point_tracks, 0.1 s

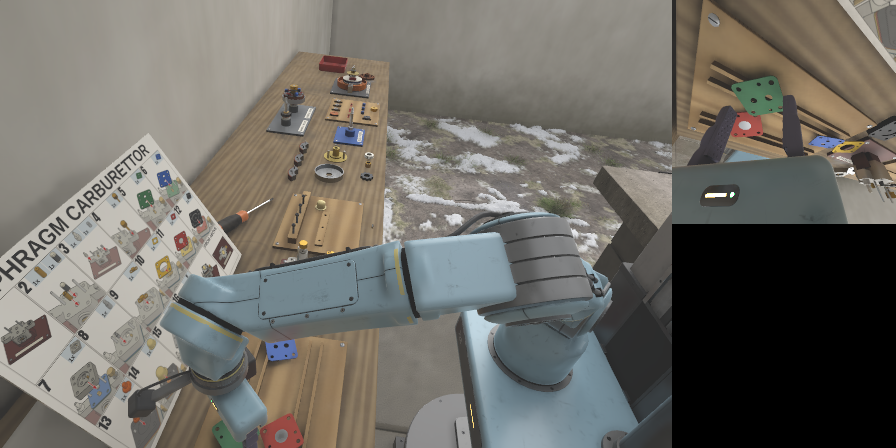R -152 254 542, -8 80 60, -65 -50 57, 57. Camera 579, 8 -79 -60
0: (216.5, 355.2, 0.470)
1: (239.4, 429.1, 0.520)
2: (211.9, 386.1, 0.564)

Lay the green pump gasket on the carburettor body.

0: (217.3, 360.0, 0.475)
1: (240.0, 432.4, 0.526)
2: (212.6, 389.5, 0.570)
